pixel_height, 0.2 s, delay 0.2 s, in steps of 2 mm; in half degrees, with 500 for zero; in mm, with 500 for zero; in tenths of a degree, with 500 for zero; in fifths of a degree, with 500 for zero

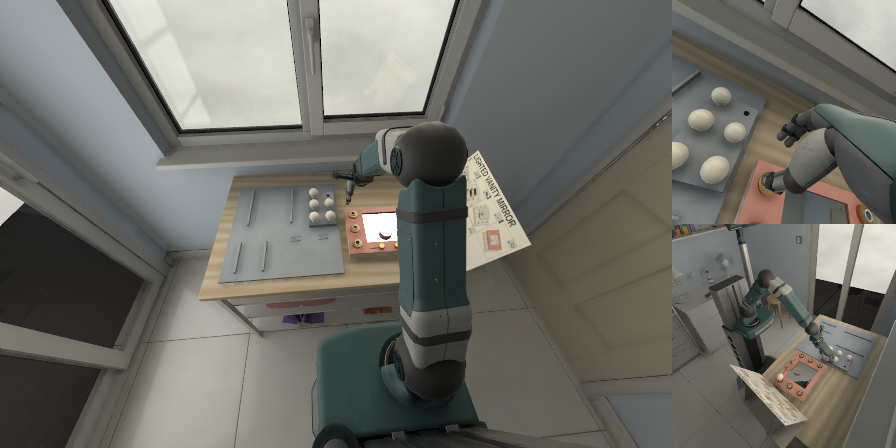R 50 639 639, -21 97 -10, 15 13 98, 51, tips 15 14 124, 24 79 125, 7 80 125. Base. Head -5 52. Camera 1528, 0 79 62, 100 0 0

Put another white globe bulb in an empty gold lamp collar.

R331189442517452479499t500500500m500500500 B500500500
